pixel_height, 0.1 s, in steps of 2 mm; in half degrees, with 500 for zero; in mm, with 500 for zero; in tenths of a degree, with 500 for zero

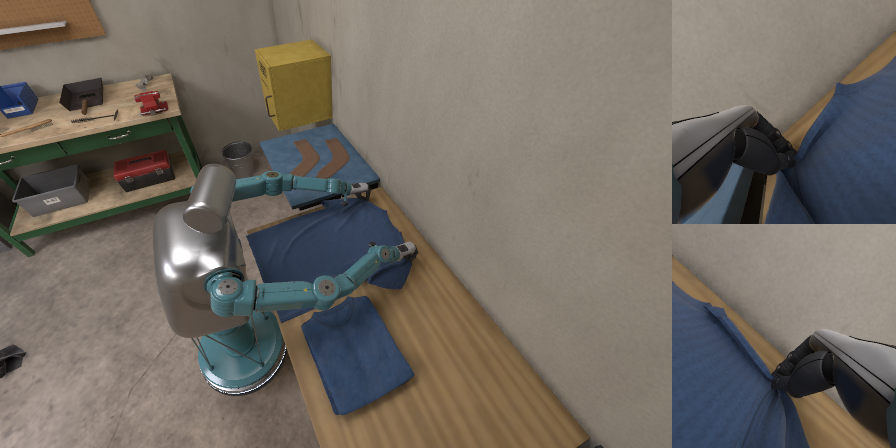R 300 1105 793, 37 92 17, 84 -40 37, 0, tips 15 41 125, 22 48 125, 5 46 125. L 137 1105 1161, 37 91 17, -84 41 -37, 0, tips 12 -40 124, 21 -46 124, 5 -49 126. Base. Camera 1924, -1 75 67, 100 2 0

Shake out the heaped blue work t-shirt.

R409256408500500500500t504531483i497480489m500493495 L366198408500500500500t507468483i497517490m500511493 B500500500
